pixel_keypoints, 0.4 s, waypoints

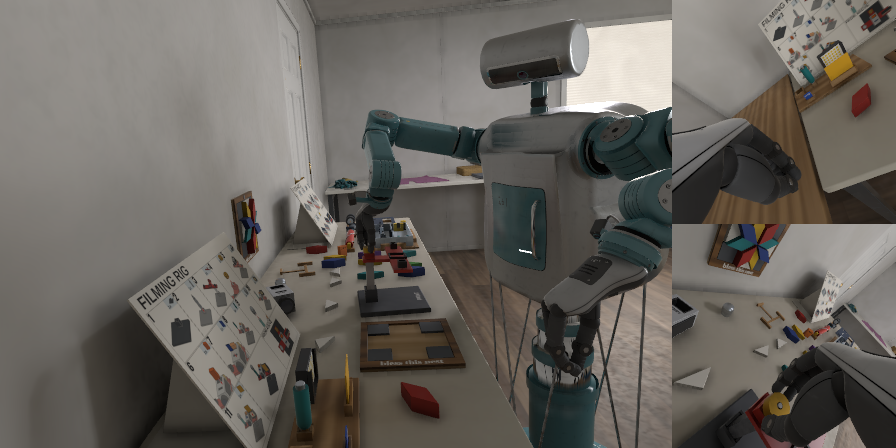R 85 58 1160, 6 98 19, -26 -17 95, 27, tips 15 26 124, 24 67 126, 5 69 126. L 299 172 551, 8 98 19, 97 -13 23, 0, tips 14 -44 124, 24 -51 125, 6 -53 125. Base. Camera 454, -8 -98 -19

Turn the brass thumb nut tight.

R528466501541533503521530497t500493500i499507500m500507500 L736566501t501498499i500502500m500502500 B500499500
